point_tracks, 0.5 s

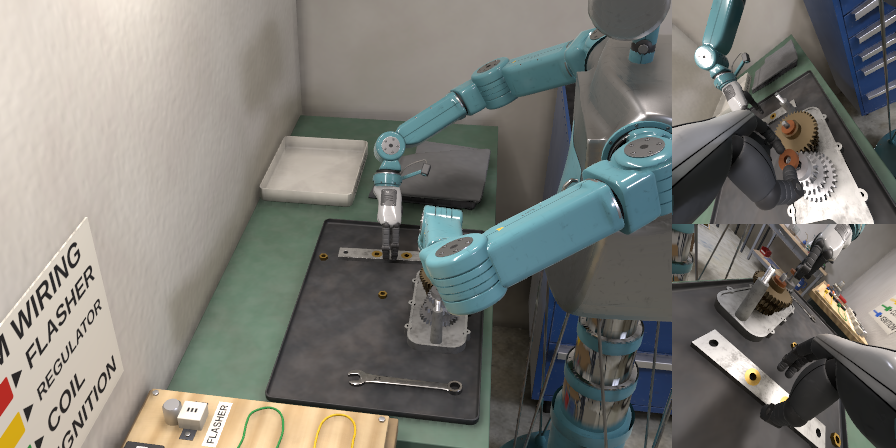R 125 51 1812, 2 85 53, -13 53 -84, 52, tips 15 14 125, 24 80 125, 6 81 125. L 202 116 1587, 9 85 51, 12 50 -86, 12, tips 18 -28 107, 18 -64 108, 6 -45 63. Base. Camera 1089, -3 -83 -56
0: (391.3, 199.9, 1.748)
1: (391.4, 237.0, 1.842)
2: (389.3, 254.6, 1.782)
3: (0.015, 0.014, 0.125)
4: (0.024, 0.080, 0.125)
5: (0.006, 0.081, 0.125)
10: (435.7, 230.0, 1.525)
11: (439.2, 286.1, 1.573)
12: (435.5, 277.1, 1.600)
13: (0.018, -0.028, 0.107)
14: (0.018, -0.064, 0.108)
15: (0.006, -0.045, 0.063)
base: (0.000, 0.000, 0.000)

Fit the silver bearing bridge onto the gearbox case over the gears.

0: (391.4, 199.9, 1.748)
1: (391.4, 237.0, 1.842)
2: (389.3, 254.6, 1.782)
4: (0.024, 0.080, 0.126)
5: (0.007, 0.081, 0.125)
10: (435.4, 235.9, 1.533)
11: (438.1, 289.9, 1.586)
12: (435.8, 284.1, 1.603)
13: (0.016, -0.031, 0.105)
14: (0.019, -0.056, 0.105)
